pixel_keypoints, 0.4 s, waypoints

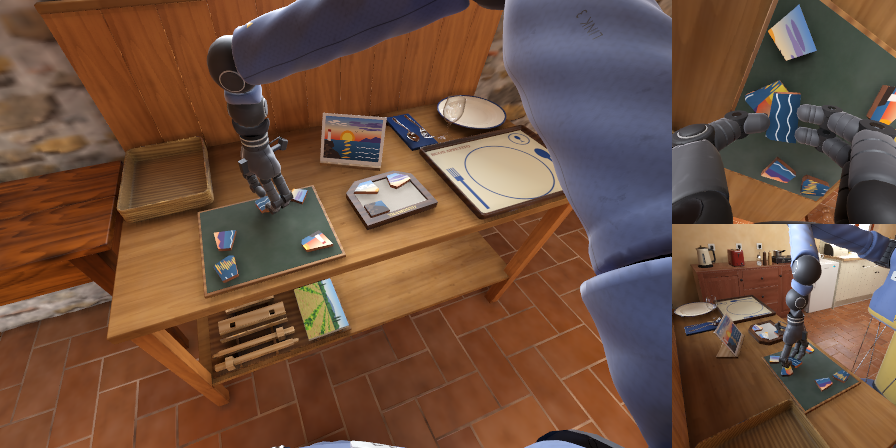R -180 -61 813, -1 66 75, 71 53 -46, 31, tips 0 -28 159, 15 24 160, -15 25 160. Camera 626, 0 -66 -75

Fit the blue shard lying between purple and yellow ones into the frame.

R484402514482451509490462514t500506497i500496499m500495498
